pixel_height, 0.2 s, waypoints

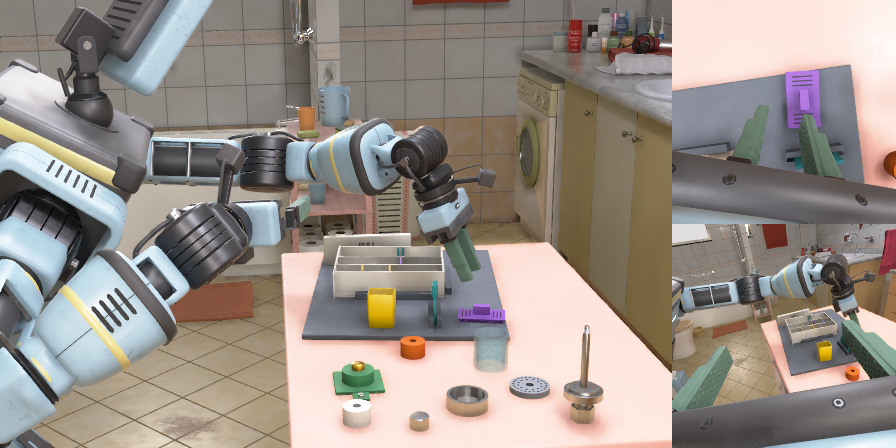R -106 320 1178, 22 7 97, 97 -9 -21, 110. L 205 517 1501, 38 92 -7, -41 11 -90, 32. Base. Camera 603, -1 28 96, 100 2 0

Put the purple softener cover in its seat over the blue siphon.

R256207283 L476279075488476493500 B500500500
